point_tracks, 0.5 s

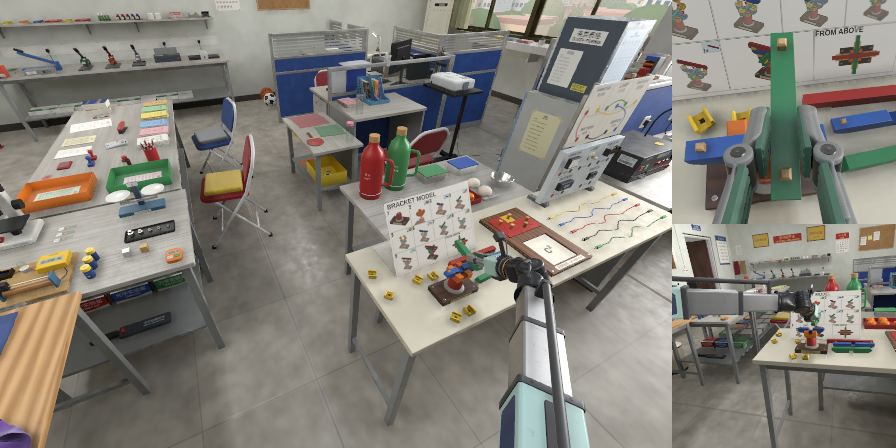R 478 114 1032, -25 -11 96, 95 -22 22, 19. Base. Camera 926, 0 -78 -63
0: (500.5, 264.4, 0.916)
1: (468.7, 257.4, 1.028)
2: (478.2, 254.7, 1.036)
base: (0.000, 0.000, 0.000)

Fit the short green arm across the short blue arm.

0: (498.0, 265.9, 0.914)
1: (466.3, 263.0, 1.024)
2: (470.8, 261.2, 1.030)
